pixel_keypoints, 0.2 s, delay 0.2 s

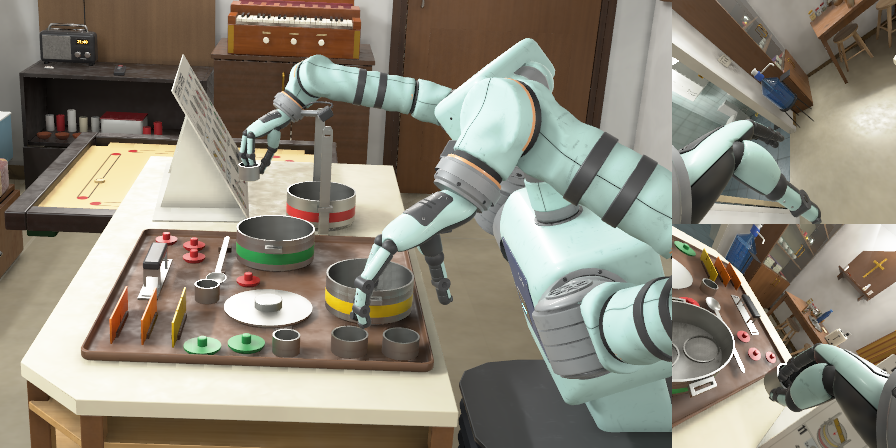R -148 -106 1834, -13 95 28, -90 0 -43, 0, tips 12 33 104, 20 45 105, 5 45 105. L 65 77 930, -5 95 32, 85 -13 50, 81, tips 13 10 103, 18 -89 104, 3 -90 105. Base. Camera 640, 5 -94 -33

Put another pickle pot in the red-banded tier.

R464314539461403538452402540t501515494i499493497m500492496 L575439500 B500500500
